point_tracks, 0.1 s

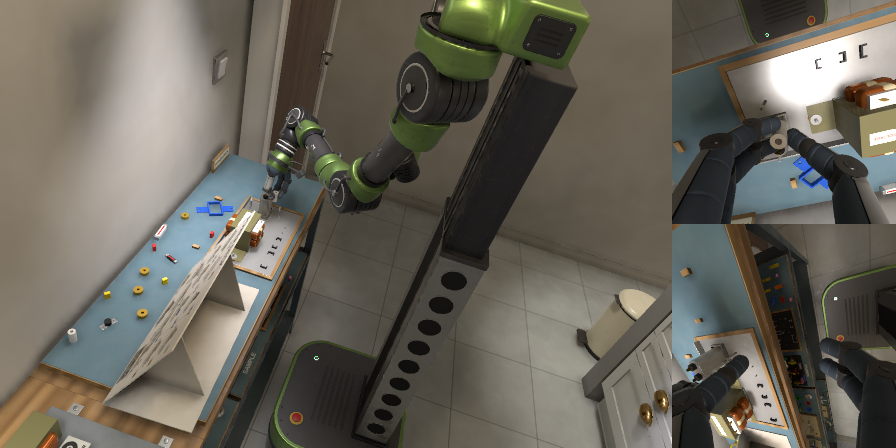R 25 -75 1513, -52 60 60, 77 63 3, 72, tips 0 -45 146, 12 44 147, -12 44 147. L -186 -90 1473, -22 75 62, -56 43 -71, 3, tips 0 9 145, 12 -12 146, -12 -11 146. Base. Camera 1021, 21 -75 -62
0: (364.4, 173.1, 1.441)
1: (331.5, 189.4, 1.512)
2: (354.4, 208.2, 1.515)
3: (0.000, -0.045, 0.146)
4: (0.012, 0.044, 0.147)
5: (-0.012, 0.044, 0.147)
10: (279.4, 160.1, 1.399)
11: (271.0, 194.6, 1.465)
12: (276.0, 191.7, 1.482)
13: (0.000, 0.009, 0.145)
14: (0.012, -0.012, 0.146)
15: (-0.012, -0.011, 0.146)
base: (0.000, 0.000, 0.000)

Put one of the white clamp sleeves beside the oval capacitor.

0: (364.5, 173.2, 1.441)
1: (331.6, 189.5, 1.512)
2: (354.4, 208.2, 1.515)
10: (286.6, 165.0, 1.434)
11: (278.8, 198.4, 1.501)
12: (282.9, 195.9, 1.516)
13: (0.000, -0.002, 0.140)
14: (0.012, -0.001, 0.142)
15: (-0.012, -0.002, 0.143)
